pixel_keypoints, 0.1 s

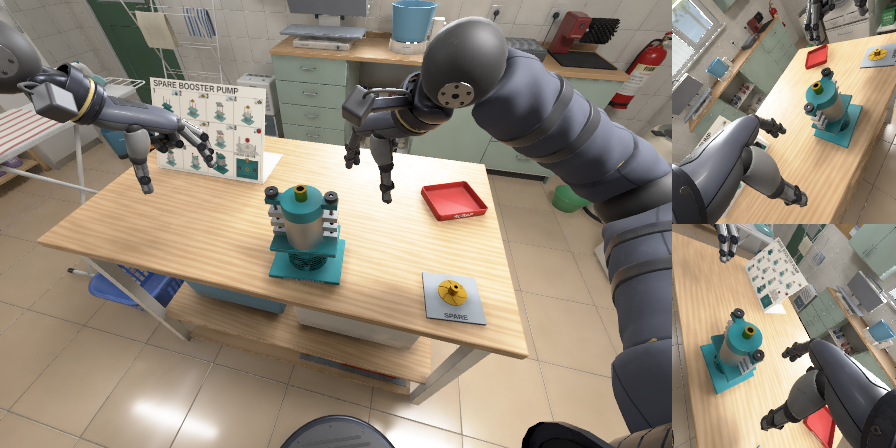R 55 -81 449, -1 67 74, -46 -66 60, 94, tips 15 -8 124, 24 99 126, 6 102 125, -10 40 66, -22 39 59. L -271 -91 456, 0 67 74, -68 54 -49, 93, tips 15 8 124, 24 -99 126, 6 -102 125, -10 -40 66, -22 -39 59. Base. Head -6 48. Camera 587, 0 -67 -74

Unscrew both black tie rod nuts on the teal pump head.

R520326546521453547510405529t500512500i500488500m500488500r500501500l500499500 L324315521329432542384407491t500488500i500512500m500512500r500500500l500501500 B500500500
